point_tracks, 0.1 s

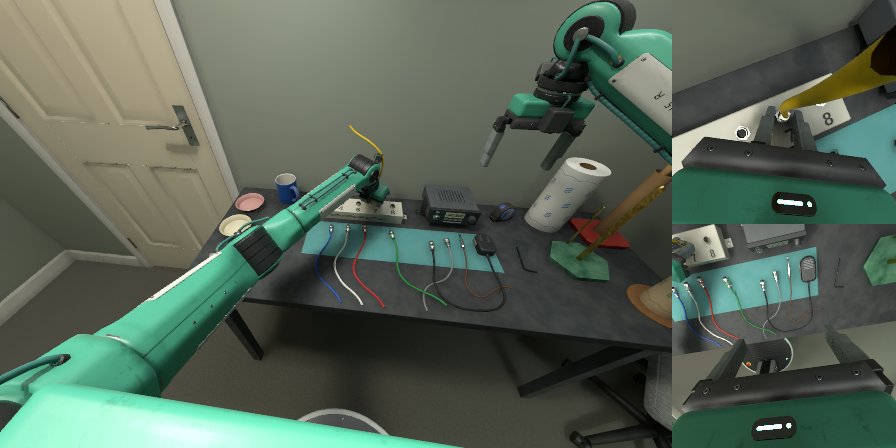R 374 -130 488, 0 72 69, 99 9 -9, 110. L 144 -81 854, 32 35 88, 78 44 -45, 25. Camera 597, 0 -72 -70
0: (552.8, 97.2, 0.405)
1: (482.7, 158.5, 0.494)
2: (549.3, 162.4, 0.482)
10: (368.3, 184.4, 0.748)
11: (380.0, 203.2, 0.844)
12: (369.4, 198.3, 0.864)

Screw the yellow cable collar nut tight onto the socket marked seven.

0: (552.7, 97.5, 0.405)
1: (482.7, 158.7, 0.494)
2: (549.3, 162.5, 0.483)
10: (376.1, 186.6, 0.740)
11: (381.2, 201.8, 0.850)
12: (368.8, 199.9, 0.858)
